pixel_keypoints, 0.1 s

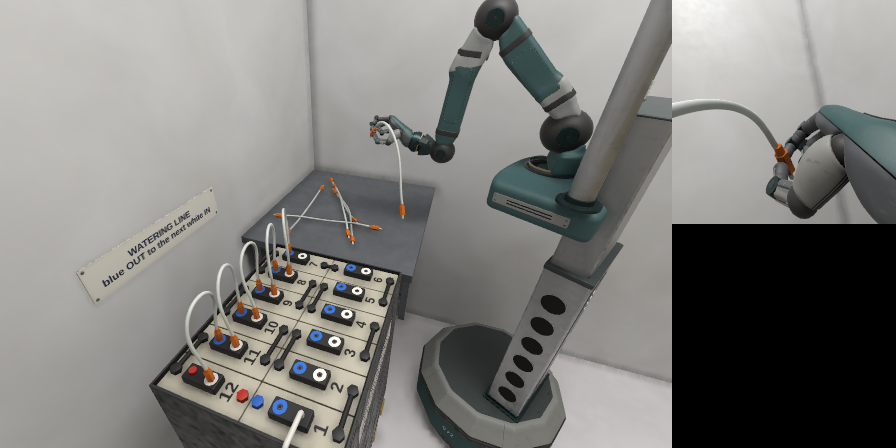R 109 -294 1035, -97 22 13, -19 -96 22, 1, tips 18 35 105, 19 58 107, 6 45 62. Base. Camera 1479, -1 -84 -54

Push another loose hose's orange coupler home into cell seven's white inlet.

R559352470523373463522369461t503523485i505477482m500500500 B500500500
